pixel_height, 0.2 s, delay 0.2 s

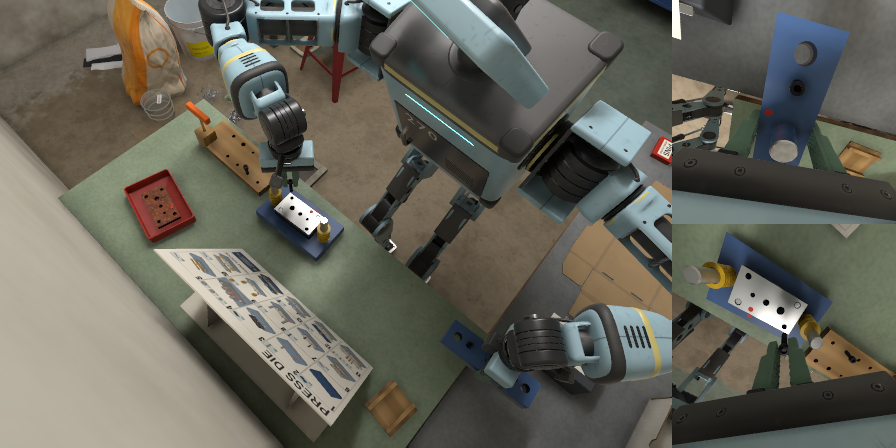R -72 802 508, 1 100 1, -100 1 -8, 12. L 349 853 115, -1 100 0, -63 -1 -77, 56. Base. Camera 938, 4 89 45, 100 -4 0

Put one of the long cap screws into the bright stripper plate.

R290186110499500501496 L490361094500500500490 B500500500
